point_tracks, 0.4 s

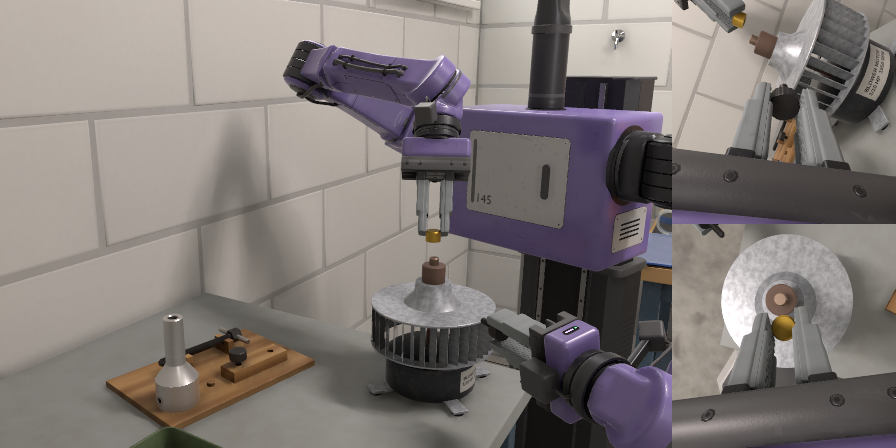R 135 3 863, -7 97 -23, -99 -4 14, 19. L 197 126 726, -42 -22 88, 19 92 33, 23. Camera 440, 0 -97 -24
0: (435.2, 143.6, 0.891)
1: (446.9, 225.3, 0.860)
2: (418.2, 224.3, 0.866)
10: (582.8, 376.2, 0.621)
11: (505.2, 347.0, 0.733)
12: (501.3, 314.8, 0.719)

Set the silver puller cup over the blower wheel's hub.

0: (436.2, 145.8, 0.888)
1: (441.7, 227.6, 0.858)
2: (427.1, 227.2, 0.861)
10: (582.1, 376.2, 0.621)
11: (503.7, 338.5, 0.729)
12: (501.8, 323.6, 0.723)
